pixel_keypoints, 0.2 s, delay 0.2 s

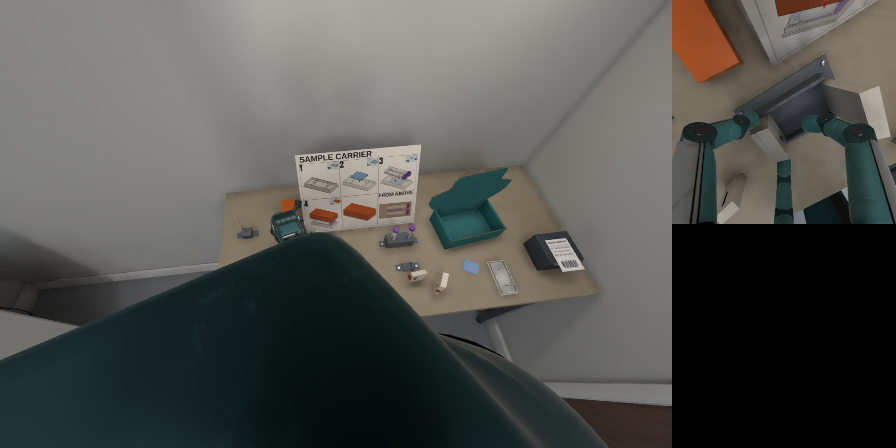R -140 68 924, 13 49 86, 59 66 -46, 61, tips 0 -42 152, 28 16 150, -37 21 153. Base. Head 64 60. Camera 1690, 0 -50 -87

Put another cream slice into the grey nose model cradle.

R448502498451514500466542495t500501500i507504502m501499500 B500500500
